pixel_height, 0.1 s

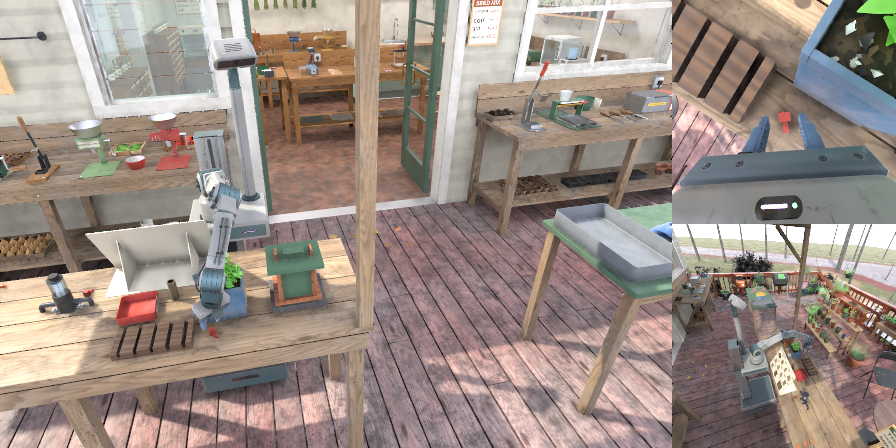R -446 974 1027, -26 94 23, 66 0 75, 42. Base. Camera 1034, -1 51 86, 100 3 0

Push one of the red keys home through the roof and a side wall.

R209322053500500501500 B500500500
